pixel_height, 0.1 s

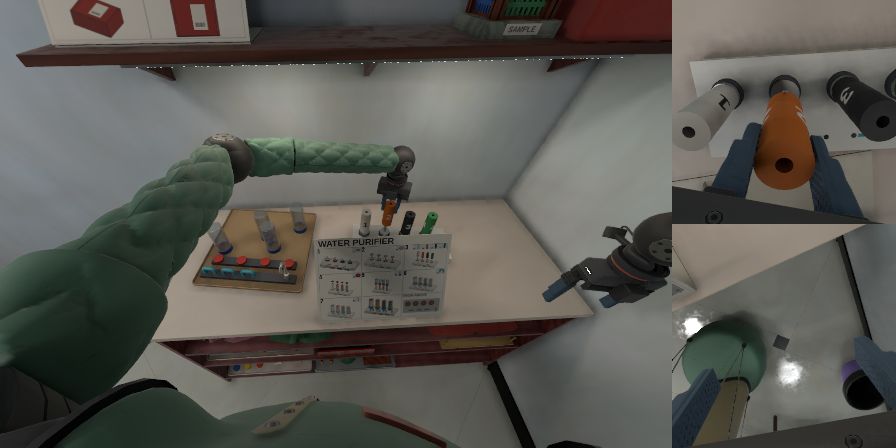R 534 502 234, 0 100 0, 99 0 -12, 110. L 201 625 654, -1 100 0, 93 0 -36, 38. Base. Head 7 47. Camera 818, 0 74 68, 100 1 0

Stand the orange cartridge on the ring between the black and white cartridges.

R577298316 L388209181500500500487 B500500500
